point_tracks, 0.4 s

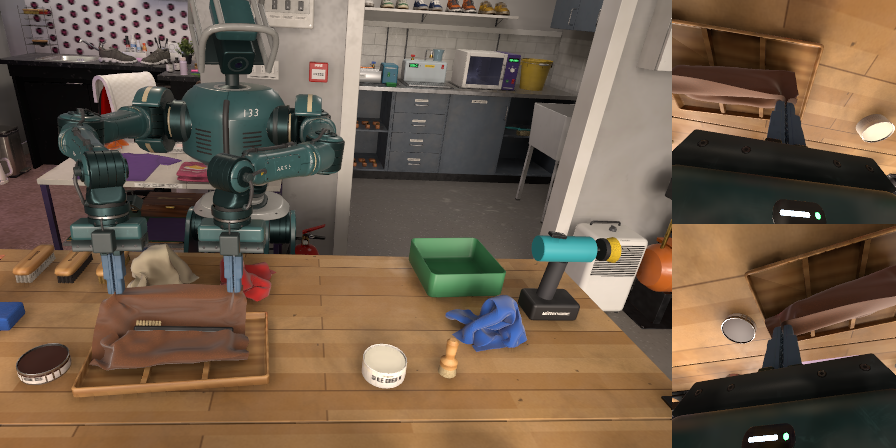R -390 110 817, -3 96 28, 99 -1 14, 2. L -186 110 842, -5 94 35, 100 3 8, 2. Base. Camera 604, 6 -90 -43
0: (108.2, 219.9, 0.783)
1: (108.6, 285.1, 0.815)
2: (121.9, 284.7, 0.819)
10: (231.5, 221.8, 0.801)
11: (239.3, 283.4, 0.843)
12: (227.3, 283.2, 0.842)
base: (0.000, 0.000, 0.000)

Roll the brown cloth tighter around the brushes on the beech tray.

0: (105.3, 224.6, 0.772)
1: (104.2, 291.5, 0.800)
2: (118.9, 291.2, 0.803)
10: (230.9, 226.9, 0.790)
11: (238.3, 290.3, 0.828)
12: (226.9, 290.1, 0.826)
